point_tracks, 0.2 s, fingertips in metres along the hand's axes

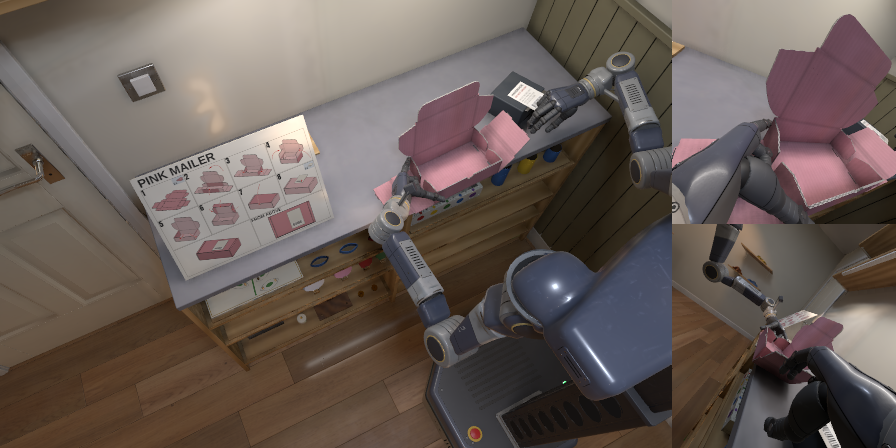R 574 -268 1313, -43 58 69, -82 6 -56, 62, tips 15 8 124, 24 86 126, 6 86 125, -10 40 66, -21 39 60. L 252 -115 1289, 84 -13 52, 42 76 -50, 93, tips 20 21 119, 19 -135 106, 5 -40 64, -9 -38 59, -19 -38 54. Base. Camera 1961, -4 -47 -88
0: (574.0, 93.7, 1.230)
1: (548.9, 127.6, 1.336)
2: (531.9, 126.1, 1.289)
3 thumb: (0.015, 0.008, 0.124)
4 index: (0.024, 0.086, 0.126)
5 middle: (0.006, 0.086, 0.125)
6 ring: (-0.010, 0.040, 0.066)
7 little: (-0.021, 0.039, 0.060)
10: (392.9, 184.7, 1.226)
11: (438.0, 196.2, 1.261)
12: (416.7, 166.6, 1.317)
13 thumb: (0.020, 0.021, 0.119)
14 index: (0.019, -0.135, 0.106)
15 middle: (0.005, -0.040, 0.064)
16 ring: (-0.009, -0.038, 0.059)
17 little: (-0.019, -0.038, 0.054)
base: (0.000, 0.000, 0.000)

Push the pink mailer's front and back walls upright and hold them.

0: (573.4, 93.6, 1.231)
1: (548.4, 127.6, 1.337)
2: (531.3, 126.1, 1.290)
3 thumb: (0.015, 0.009, 0.124)
4 index: (0.024, 0.086, 0.125)
7 little: (-0.022, 0.039, 0.059)
10: (393.0, 186.2, 1.234)
11: (437.0, 195.8, 1.270)
12: (418.0, 169.5, 1.321)
13 thumb: (0.006, 0.024, 0.116)
14 index: (0.026, -0.123, 0.116)
16 ring: (-0.010, -0.037, 0.058)
17 little: (-0.023, -0.037, 0.055)
